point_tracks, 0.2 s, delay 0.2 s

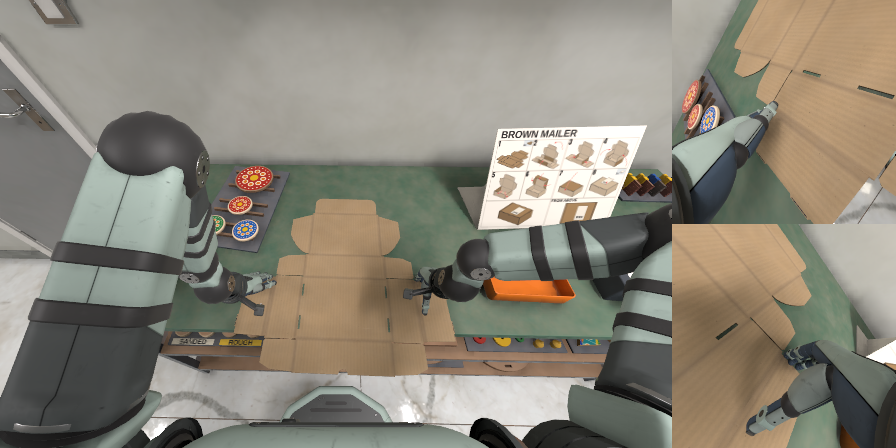R 223 182 676, -2 77 64, 10 -64 76, 81, tips 13 -10 103, 18 89 104, 4 88 105, -11 90 102. L -208 204 667, -6 81 58, -20 56 -81, 25, tips 47 -87 63, 22 -121 81, 4 -129 86, -15 -123 81. Base. Head 0 52. Camera 1470, 0 -61 -79
0: (433.3, 262.1, 0.599)
1: (424.0, 310.4, 0.637)
2: (418.2, 277.6, 0.714)
3: (0.013, -0.010, 0.103)
4: (0.018, 0.089, 0.104)
5: (0.004, 0.088, 0.105)
6: (-0.011, 0.090, 0.102)
10: (247.9, 269.6, 0.598)
11: (249.9, 310.1, 0.649)
12: (257.8, 296.0, 0.685)
13: (0.047, -0.087, 0.063)
14: (0.022, -0.121, 0.081)
15: (0.004, -0.129, 0.086)
16: (-0.015, -0.123, 0.081)
base: (0.000, 0.000, 0.000)
head: (0.001, 0.909)

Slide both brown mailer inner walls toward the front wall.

0: (433.0, 262.3, 0.599)
1: (423.8, 310.7, 0.637)
2: (418.0, 278.0, 0.714)
5: (0.004, 0.088, 0.106)
10: (248.3, 270.7, 0.598)
11: (250.2, 311.2, 0.649)
12: (257.8, 297.7, 0.684)
13: (0.048, -0.087, 0.063)
14: (0.022, -0.120, 0.082)
15: (0.004, -0.128, 0.085)
head: (0.002, 0.907)
